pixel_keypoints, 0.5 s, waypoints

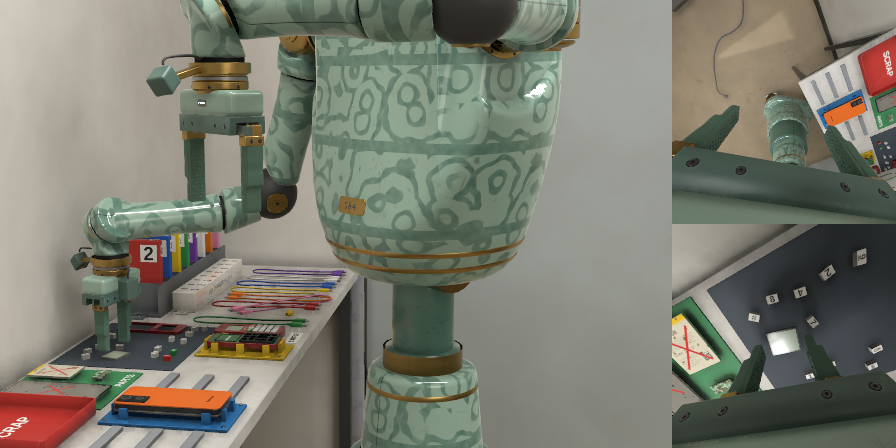R -393 204 1686, 0 99 16, 38 -15 91, 50. L -130 -32 1091, 0 99 16, -61 -12 78, 110. Base. Camera 503, 0 -99 -16

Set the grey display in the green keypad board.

R278587501269693501291678501 L384300500 B500500500
